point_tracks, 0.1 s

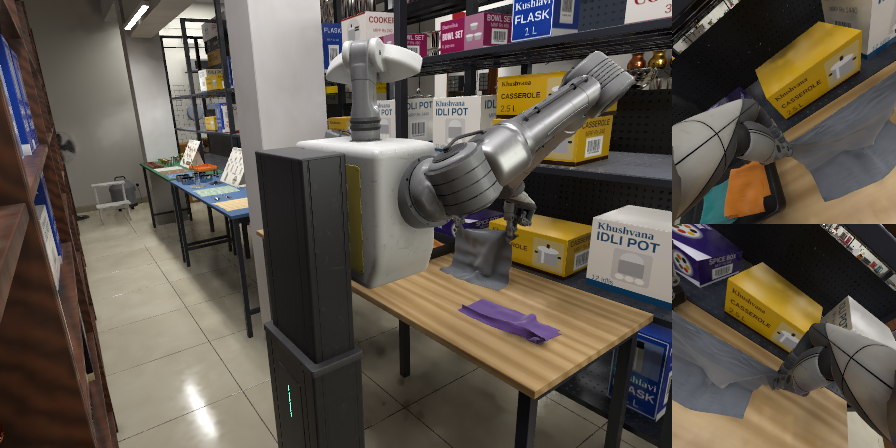R 542 27 1305, -6 96 26, 84 -9 53, 0, tips 17 41 136, 19 53 135, 7 49 68, -11 47 60. L 421 0 1485, 0 98 18, -85 9 -53, 0, tips 19 -54 133, 17 -66 135, 7 -49 67, -11 -47 60. Base. Camera 597, -6 -96 -28
0: (518.6, 193.3, 1.273)
1: (509.8, 232.0, 1.299)
2: (513.8, 231.4, 1.310)
3: (0.017, 0.041, 0.136)
4: (0.019, 0.053, 0.135)
5: (0.007, 0.049, 0.068)
6: (-0.011, 0.047, 0.060)
10: (457.6, 188.6, 1.463)
11: (453.6, 223.2, 1.479)
12: (457.6, 222.6, 1.490)
13: (0.019, -0.054, 0.133)
14: (0.017, -0.066, 0.135)
15: (0.007, -0.049, 0.067)
16: (-0.011, -0.047, 0.060)
base: (0.000, 0.000, 0.000)

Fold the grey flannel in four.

0: (521.0, 196.8, 1.282)
1: (512.9, 235.1, 1.311)
2: (516.9, 234.2, 1.321)
3: (0.020, 0.067, 0.126)
4: (0.022, 0.033, 0.125)
6: (-0.011, 0.046, 0.060)
10: (460.0, 191.9, 1.473)
11: (456.7, 226.2, 1.491)
12: (460.7, 225.5, 1.502)
13: (0.020, -0.067, 0.126)
14: (0.020, -0.050, 0.129)
15: (0.007, -0.048, 0.068)
16: (-0.011, -0.046, 0.060)
